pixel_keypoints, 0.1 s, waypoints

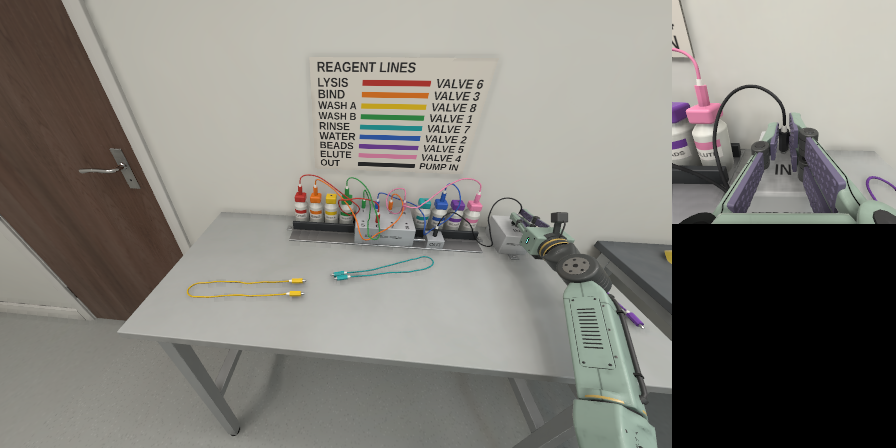R 534 -17 727, 10 -50 86, 100 4 -9, 13. Base. Head 6 36. Camera 1364, 0 -81 -58

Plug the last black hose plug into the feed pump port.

R705530512675495510683496511 B500500500 E500501
